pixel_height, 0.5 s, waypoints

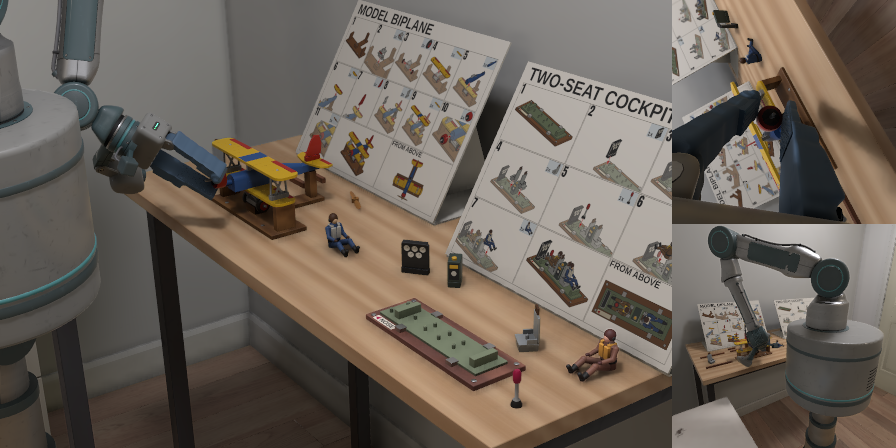R -230 649 1693, 82 57 -4, -49 74 46, 30. Base. Camera 726, -2 39 92, 100 4 0

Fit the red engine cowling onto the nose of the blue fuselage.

R207194055509498500494 B500500500
